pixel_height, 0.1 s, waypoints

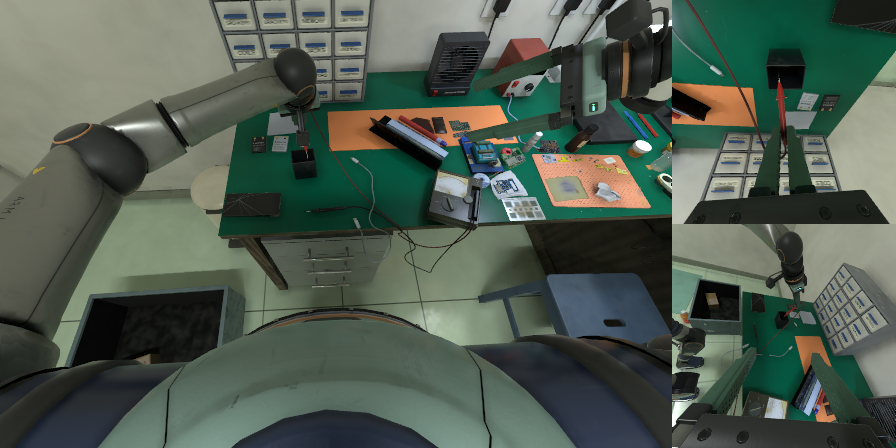R 225 283 349, -71 62 33, 19 -27 94, 80. L -87 448 516, -11 84 53, -97 2 -23, 8. Camera 605, 0 89 46, 100 0 0

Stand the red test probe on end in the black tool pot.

L303128137510499503492
